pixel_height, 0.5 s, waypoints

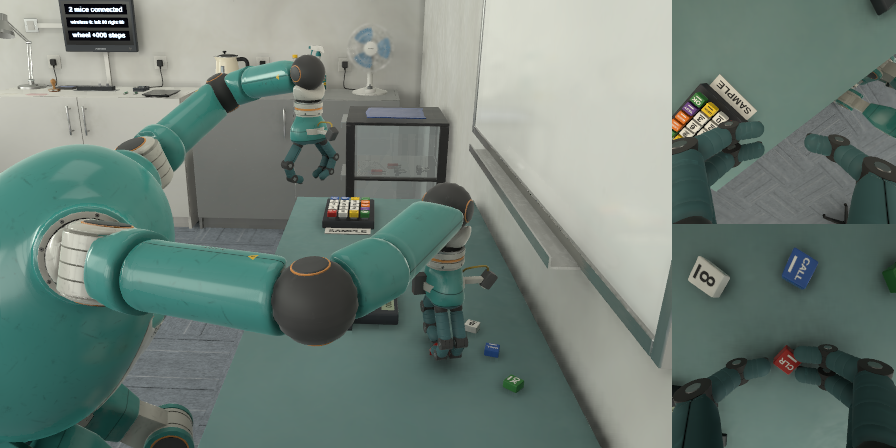R 162 504 800, 1 100 0, 18 -1 -98, 22, tips 0 -22 129, 12 18 130, -12 18 130. L -57 363 1255, 0 100 0, -74 1 -67, 39, tips 0 29 130, 12 -27 131, -12 -27 131. Base. Camera 512, 0 35 94, 100 0 0

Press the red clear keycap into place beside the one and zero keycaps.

R437348008500500500481t500508497i500492498m500493498 L309180149500500500499t500500500i500500500m500500500
